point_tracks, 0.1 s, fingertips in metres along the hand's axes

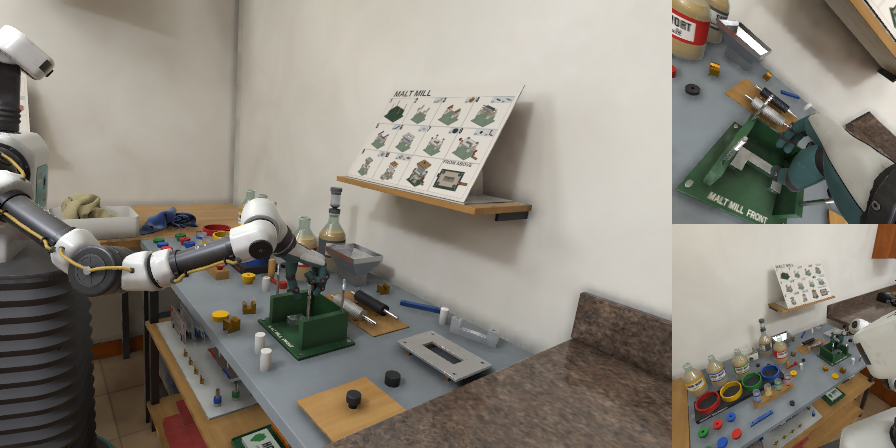R -68 156 963, 3 96 29, 82 -19 54, 27, tips 15 26 125, 24 68 125, 6 68 125, -10 40 66, -21 39 60. Base. Camera 471, 8 -97 -22
0: (302.7, 241.4, 0.928)
1: (296.4, 293.5, 0.950)
2: (314.0, 287.8, 0.976)
3 thumb: (0.015, 0.026, 0.125)
4 index: (0.024, 0.068, 0.125)
5 middle: (0.006, 0.068, 0.125)
6 ring: (-0.010, 0.040, 0.066)
7 little: (-0.021, 0.039, 0.060)
base: (0.000, 0.000, 0.000)

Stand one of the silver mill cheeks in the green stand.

0: (303.3, 254.7, 0.937)
1: (297.3, 306.0, 0.959)
2: (314.7, 300.0, 0.985)
4 index: (0.024, 0.068, 0.126)
7 little: (-0.021, 0.039, 0.059)
